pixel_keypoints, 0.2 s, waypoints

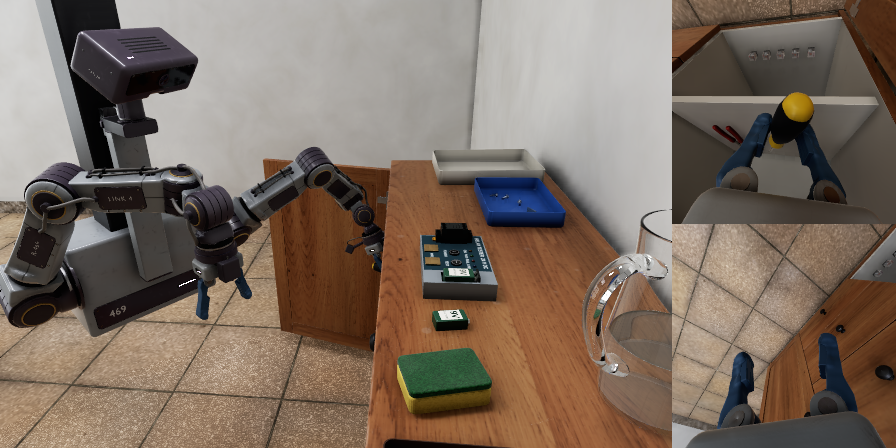R -196 137 825, 4 91 41, 72 -31 62, 72. L 156 132 1406, 43 89 15, 48 -37 80, 26. Base. Camera 1209, -4 -91 -41

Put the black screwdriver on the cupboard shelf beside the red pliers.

R379523500 L552518493570566492569571506
